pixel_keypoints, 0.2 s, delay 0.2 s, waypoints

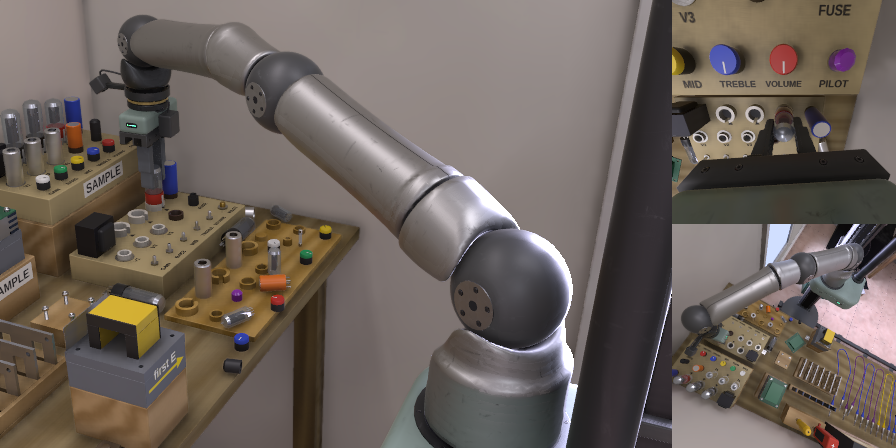R -298 -78 1401, -3 90 44, 28 -42 86, 26. Camera 660, 3 -90 -44

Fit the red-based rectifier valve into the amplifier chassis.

R312331503314438511320432495
